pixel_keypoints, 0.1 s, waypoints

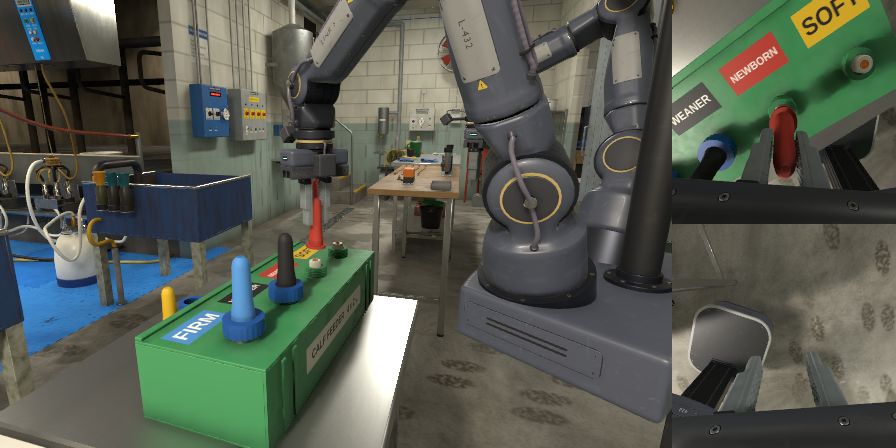R 368 -131 1087, -1 97 24, 48 -21 85, 42. L -36 -12 729, 0 97 23, 85 -13 51, 21. Base. Camera 382, 0 -97 -23

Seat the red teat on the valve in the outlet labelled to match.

R640357500 L478412509488510507471514511 B500500500
